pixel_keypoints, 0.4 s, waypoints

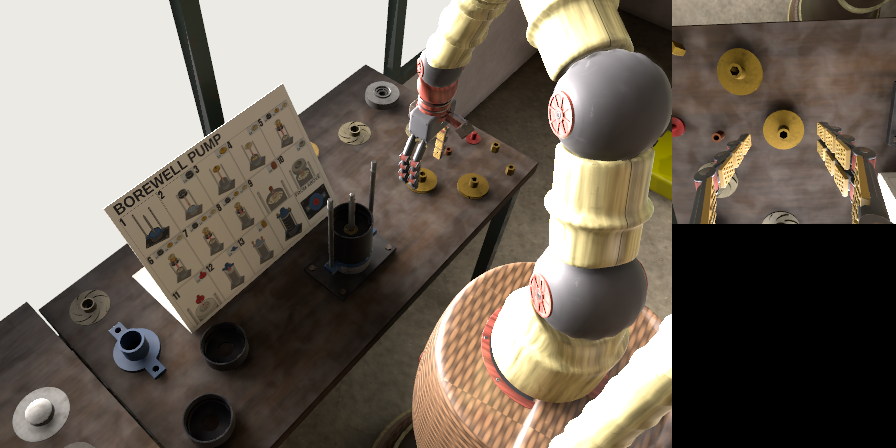R 195 -129 1336, 1 59 81, -67 60 -44, 94. Base. Camera 1060, -1 -59 -81

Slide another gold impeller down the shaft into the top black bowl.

R592364512595408504576433520 B500501500
